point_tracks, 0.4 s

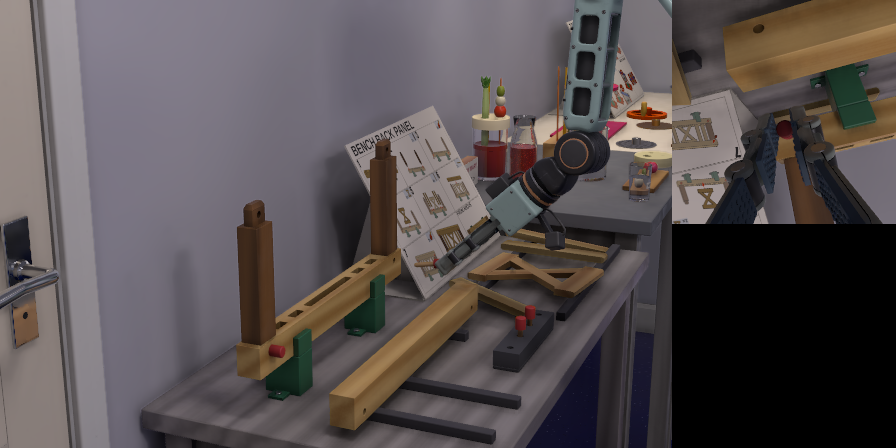R 185 58 1796, -64 58 50, -44 26 -86, 14. Base. Camera 1419, -2 -96 -28
0: (503.9, 215.0, 1.736)
1: (454.1, 256.0, 1.811)
2: (446.7, 262.1, 1.782)
base: (0.000, 0.000, 0.000)

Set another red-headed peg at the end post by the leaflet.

0: (496.3, 227.7, 1.747)
1: (438.8, 259.7, 1.816)
2: (434.3, 263.3, 1.799)
